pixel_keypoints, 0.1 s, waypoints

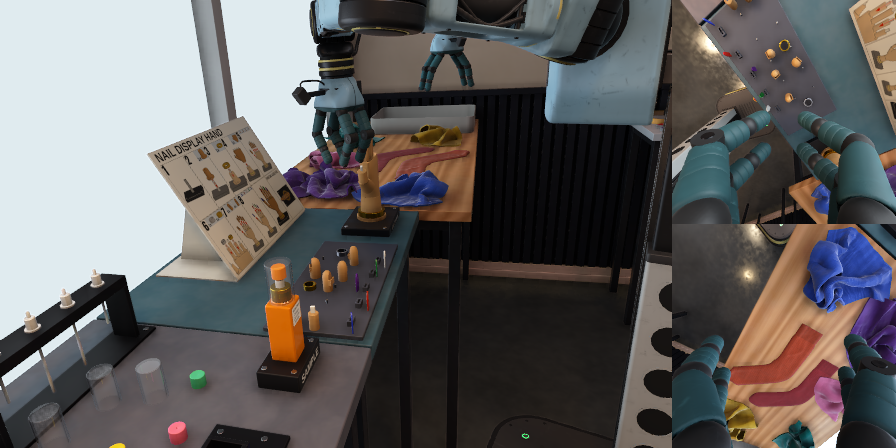R 307 -390 1384, 7 93 36, -96 16 -24, 112, tips 19 -66 131, 19 66 131, -19 66 131, -19 -66 131. L 13 -121 880, 8 94 34, -65 -21 73, 26, tips 18 21 131, 19 -21 131, -19 -21 131, -19 21 131. Base. Camera 1275, -7 -93 -36

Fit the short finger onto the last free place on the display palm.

R609221501630286501587293501 L490335384491445394501453387t500500500i500500500m500500500r500500500 B500500500
